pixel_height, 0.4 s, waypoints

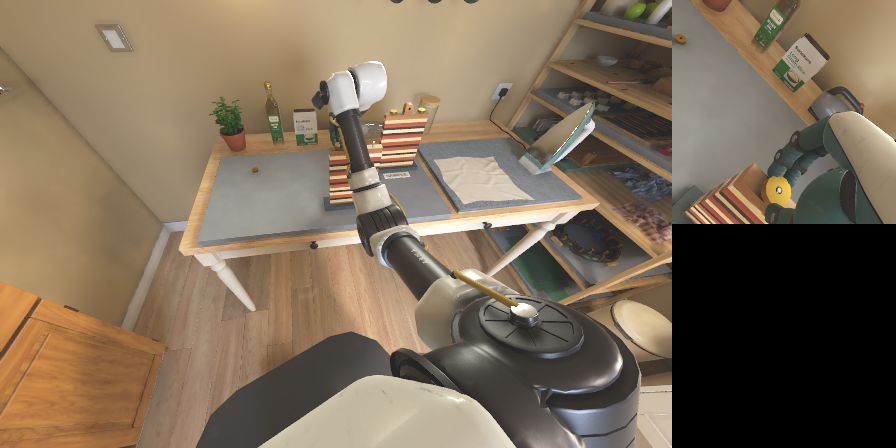R 16 375 621, 0 100 0, -36 0 93, 18, tips 12 29 124, 24 62 125, 7 63 126, -10 42 56, -22 42 51. Base. Head -29 49. Camera 666, 1 78 63, 100 -2 0

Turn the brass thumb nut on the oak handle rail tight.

R338142292500517500485t506513497i499494498m500493497r499501499l500499500 B500500500
